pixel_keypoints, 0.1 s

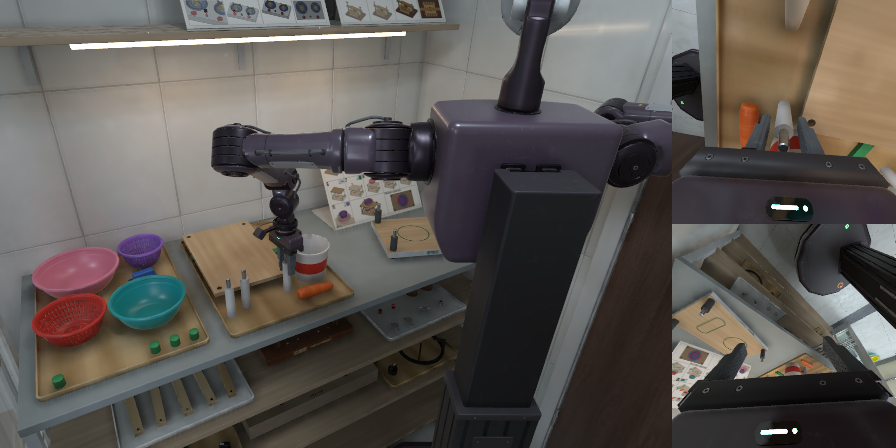R 543 -49 1217, -44 75 49, -17 47 -87, 110. L -144 126 1313, -2 88 47, -62 -38 69, 38. Base. Camera 823, 2 -88 -48

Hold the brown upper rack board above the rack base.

R728418500693457500703488500 L449508499444554501457569497 B500500500
